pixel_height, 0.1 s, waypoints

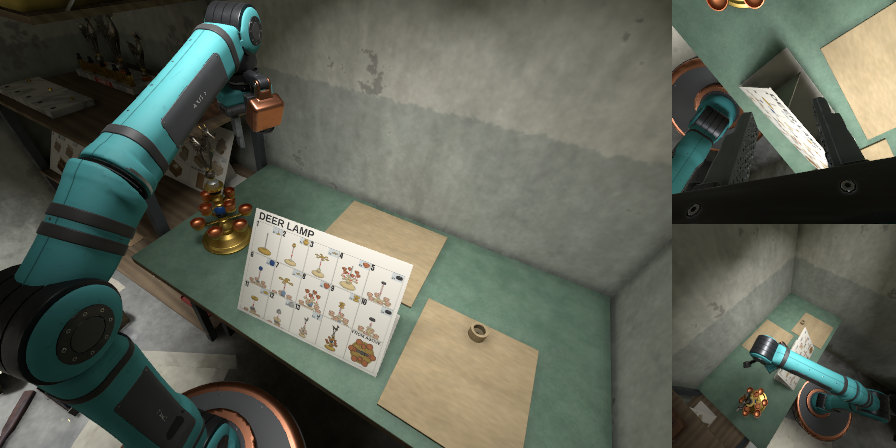R -187 366 693, 0 100 0, 78 0 63, 48. Camera 805, 2 67 74, 100 -2 0

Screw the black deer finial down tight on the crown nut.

done
